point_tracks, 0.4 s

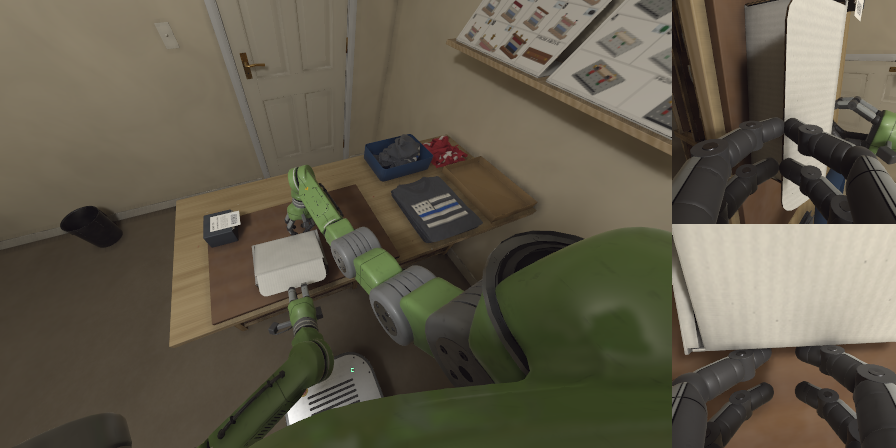R -145 20 886, -16 63 76, -93 16 -33, 18, tips 19 -17 147, 18 17 146, -18 17 147, -18 -17 146. L -113 207 694, -24 -31 92, -16 -92 -36, 0, tips 18 6 148, 18 -7 147, -18 -11 147, -18 4 147. Base. Camera 1588, 0 -59 -81
0: (299.7, 207.3, 0.795)
1: (303.2, 227.2, 0.893)
2: (293.7, 228.9, 0.880)
3: (0.019, -0.017, 0.147)
4: (0.018, 0.017, 0.146)
5: (-0.018, 0.017, 0.147)
6: (-0.018, -0.017, 0.146)
10: (302.9, 316.9, 0.584)
11: (297.8, 287.3, 0.691)
12: (299.2, 292.5, 0.698)
13: (0.018, 0.006, 0.148)
14: (0.018, -0.007, 0.147)
15: (-0.018, -0.011, 0.147)
16: (-0.018, 0.004, 0.147)
base: (0.000, 0.000, 0.000)

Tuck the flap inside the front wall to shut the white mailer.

0: (299.7, 207.3, 0.795)
1: (303.2, 227.2, 0.893)
2: (293.6, 228.9, 0.880)
3: (0.018, -0.016, 0.147)
5: (-0.018, 0.016, 0.146)
6: (-0.018, -0.016, 0.146)
10: (302.9, 315.6, 0.588)
11: (297.8, 286.3, 0.695)
12: (299.3, 291.6, 0.702)
13: (0.018, 0.004, 0.147)
14: (0.018, -0.004, 0.146)
15: (-0.018, -0.007, 0.146)
